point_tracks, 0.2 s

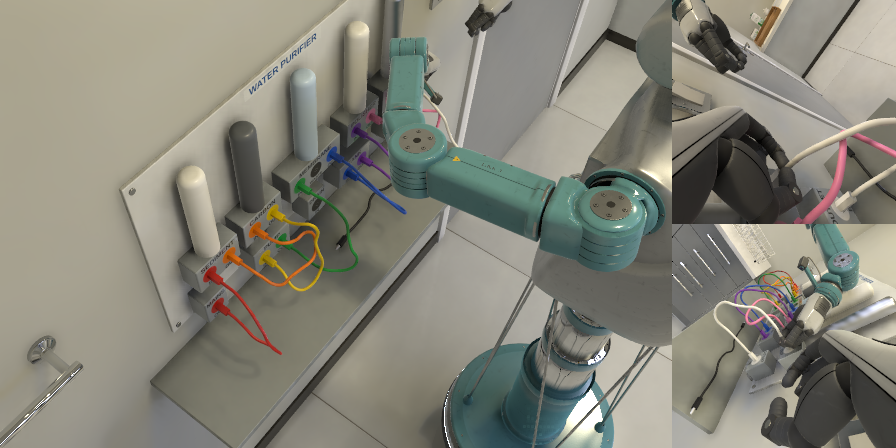R 304 -414 1645, -33 52 79, -67 45 -58, 7, tips 18 31 106, 18 62 107, 7 43 74. L 164 -281 1608, -21 45 87, -57 67 -48, 0, tips 18 -38 106, 19 -53 107, 6 -46 62. Base. Camera 2273, 0 -58 -81
0: (503.2, -10.5, 1.551)
1: (478.9, 30.0, 1.653)
2: (471.9, 33.8, 1.638)
3: (0.018, 0.031, 0.106)
4: (0.018, 0.062, 0.107)
5: (0.007, 0.043, 0.074)
10: (430.6, 53.8, 1.504)
11: (410.0, 92.8, 1.604)
12: (415.0, 87.3, 1.613)
13: (0.018, -0.038, 0.106)
14: (0.019, -0.053, 0.107)
15: (0.006, -0.046, 0.062)
base: (0.000, 0.000, 0.000)

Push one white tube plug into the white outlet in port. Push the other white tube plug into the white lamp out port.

0: (501.6, -10.6, 1.554)
1: (477.5, 29.9, 1.656)
2: (470.5, 33.7, 1.640)
3: (0.018, 0.030, 0.107)
4: (0.018, 0.063, 0.107)
10: (430.4, 54.1, 1.504)
11: (409.6, 93.2, 1.603)
12: (414.4, 87.6, 1.613)
13: (0.019, -0.053, 0.098)
14: (0.022, -0.040, 0.099)
